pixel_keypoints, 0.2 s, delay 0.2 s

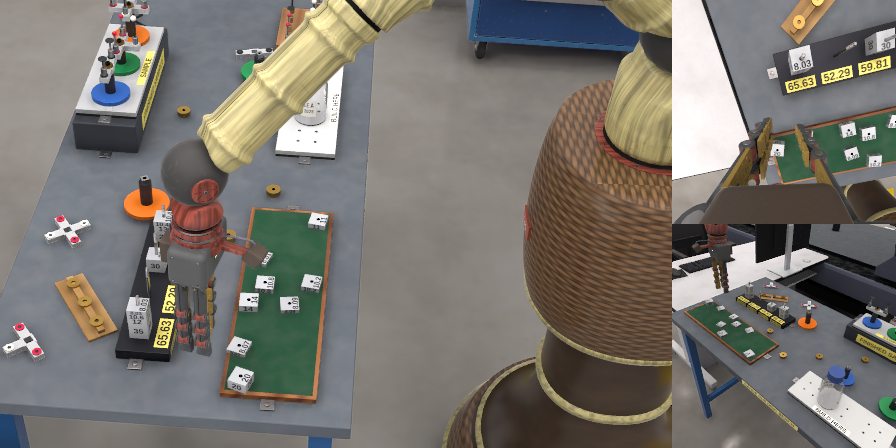R -186 145 1549, -5 75 66, 25 -63 73, 37. Camera 1231, 4 -75 -66

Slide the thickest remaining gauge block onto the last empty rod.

R400604496392717497410674496
